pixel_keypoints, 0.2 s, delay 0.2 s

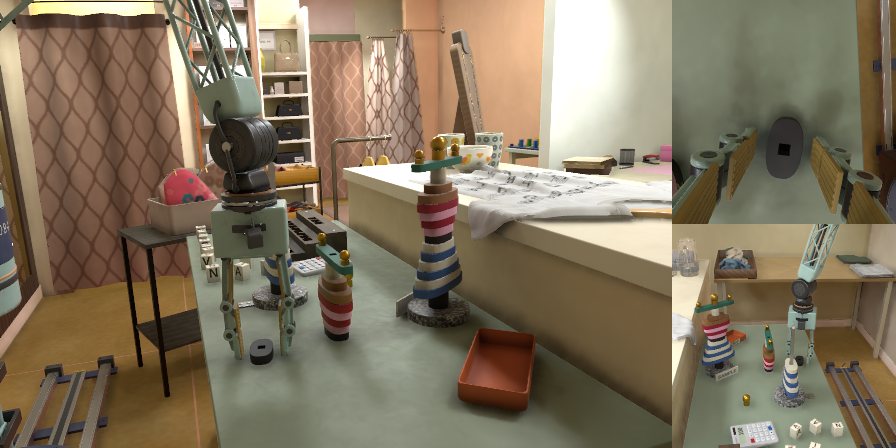R -130 203 906, 5 98 22, -100 6 -6, 65. Base. Camera 416, -4 -98 -22

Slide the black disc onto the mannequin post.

R418574500439671499410674501
